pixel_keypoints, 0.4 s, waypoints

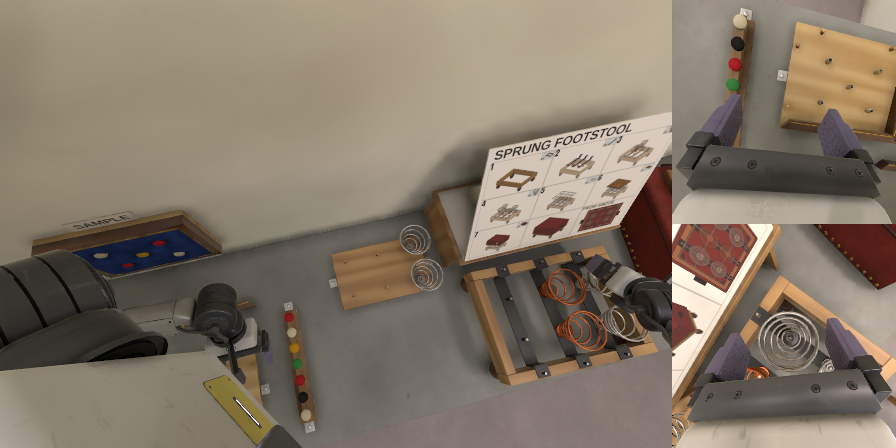R 626 115 682, 33 -19 92, 83 52 -19, 94. L -198 298 671, 14 81 58, -97 23 -8, 94. Base. Camera 872, 0 -35 -94

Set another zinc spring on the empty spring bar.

R811602396748545415803591413 L390652501383712501435692501 B500500500
